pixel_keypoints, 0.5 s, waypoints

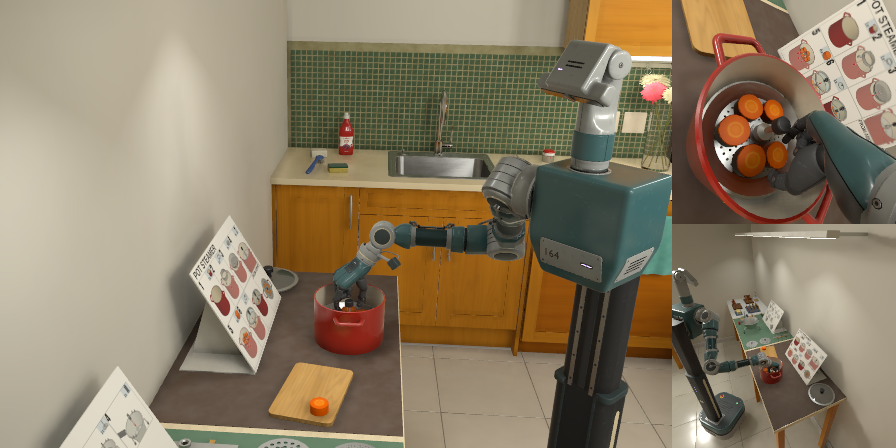R 36 225 1827, 0 86 50, -91 20 -36, 29, tips 15 16 124, 15 77 125, 6 43 70, -10 40 61, -22 40 55. Base. Camera 912, 2 -94 -34

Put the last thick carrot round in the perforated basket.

R514530486522582488503589486t500500500i500500500m500501504r500500503l501500504 B500500500
